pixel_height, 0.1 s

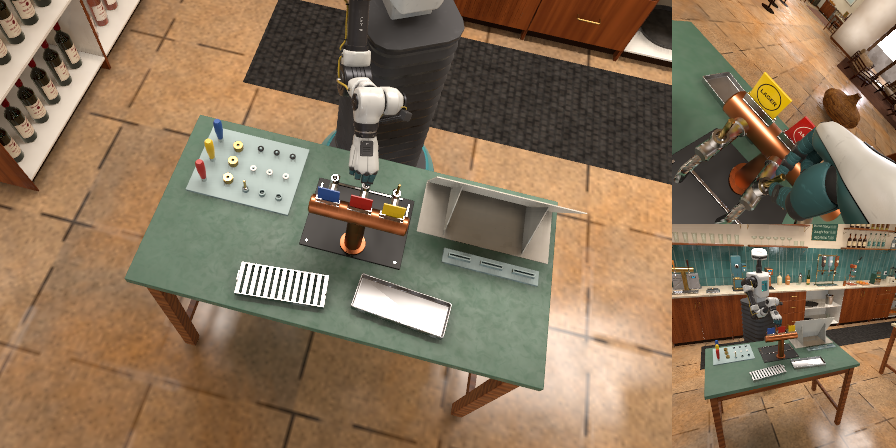R 162 1299 802, 0 100 -4, 1 -4 -100, 1, tips 16 35 124, 16 58 125, 6 45 63, -10 43 56, -22 41 51. Base. Camera 1552, 5 89 45, 100 -6 0

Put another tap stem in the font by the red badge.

R366178253500500500505t500497500i499503500m500500500r500500500l500500500 B500500500
